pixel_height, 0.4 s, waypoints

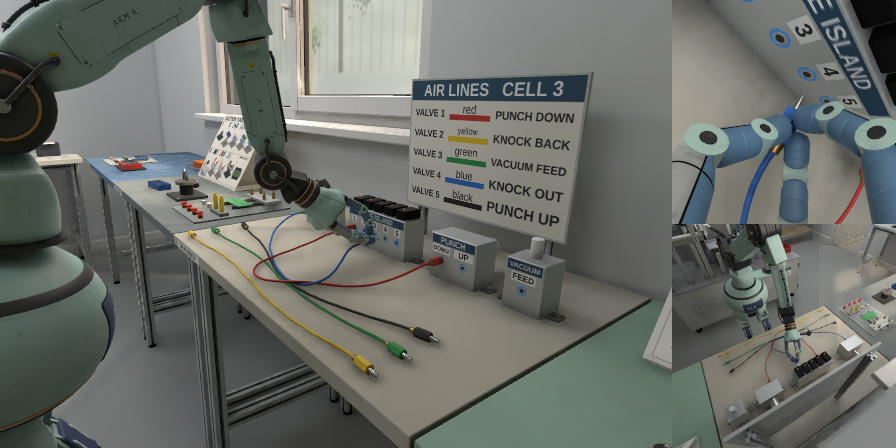R 60 295 932, 74 63 24, 60 -44 -67, 8, tips 0 -3 144, 13 8 146, -7 15 148. Base. Camera 349, 0 28 96, 100 0 0

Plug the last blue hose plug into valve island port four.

R363236052501496500492t500514490i500500500m508483493 B500500500
